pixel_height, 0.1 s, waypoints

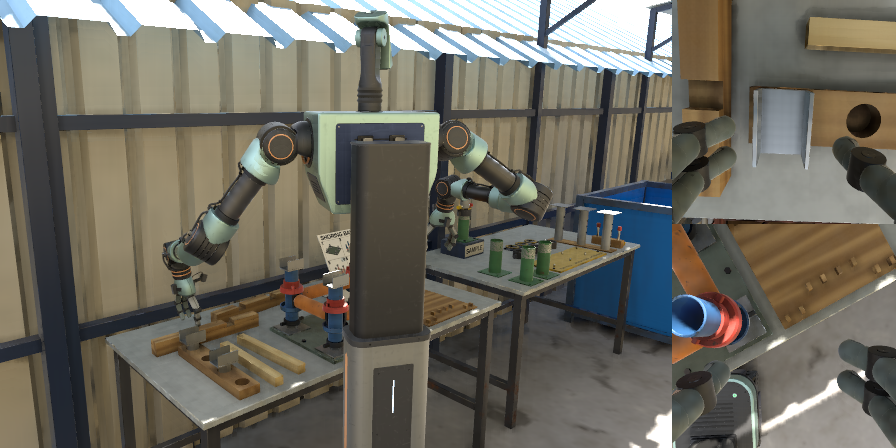R 363 508 1928, -8 96 28, 96 0 26, 73, tips 0 -46 145, 12 45 147, -12 45 147. L -466 698 1708, 12 99 10, 66 -1 -75, 65, tips 0 42 145, 12 -41 147, -12 -41 147. Base. Camera 827, 0 22 98, 100 -1 0

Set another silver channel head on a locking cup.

R436245319500500500499t500499500i500500500m500501500 L191328090500500500496t500496500i500504500m500504500 B500500500
